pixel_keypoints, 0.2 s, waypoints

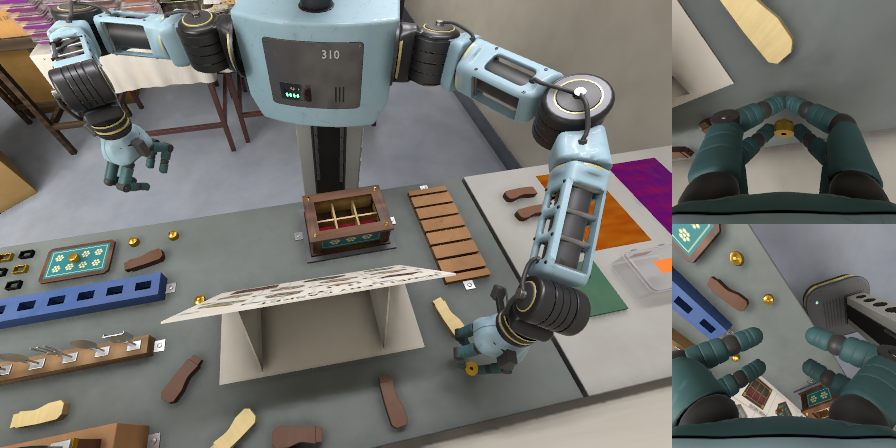R -403 -96 689, 1 57 82, 41 -75 52, 35, tips 19 -25 110, 19 26 110, -19 26 110, -19 -26 110. L 257 252 599, -16 64 75, 96 27 -2, 0, tips 19 8 128, 19 -5 127, -19 -17 131, -19 17 131. Base. Camera 691, -1 -57 -82

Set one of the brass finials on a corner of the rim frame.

R285368500t500500500i500500499m500500499r500500500 L680643519648691502639682511t500500501i500501500m500513495r500486495 B500500500
